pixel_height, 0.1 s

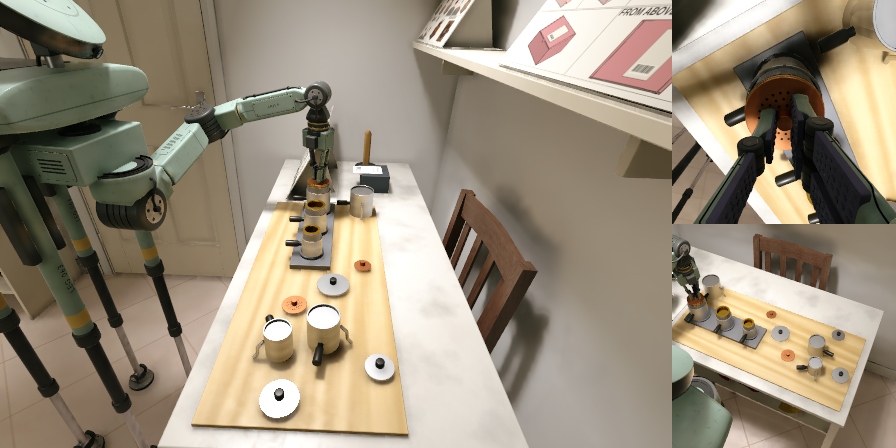R -46 428 1012, 0 100 0, 88 0 -48, 11. Base. Camera 584, 1 52 86, 100 -3 0

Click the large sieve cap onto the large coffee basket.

R317176151500500500516 B500500500
